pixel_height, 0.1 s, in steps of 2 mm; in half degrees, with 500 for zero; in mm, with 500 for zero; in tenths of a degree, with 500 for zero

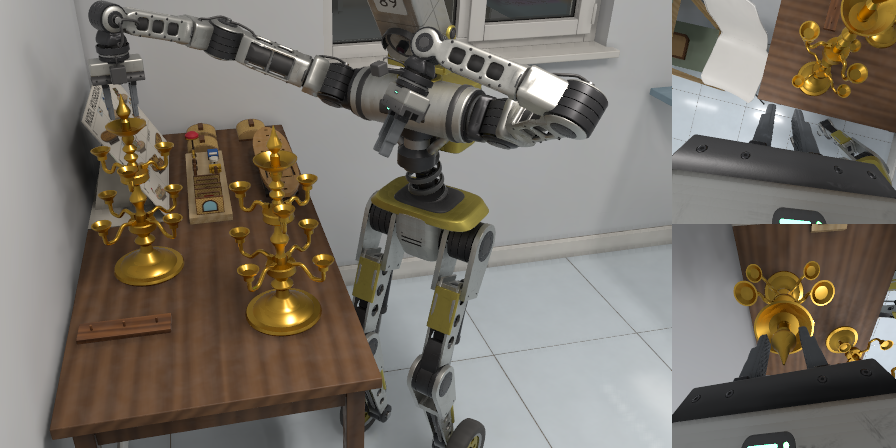R -480 547 1473, 0 100 0, 93 0 38, 41. L 86 536 1234, -42 88 -24, -25 15 96, 24. Base. Camera 1743, 0 50 87, 100 1 0

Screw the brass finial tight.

R123111598500446500500 L382147604 B500500500
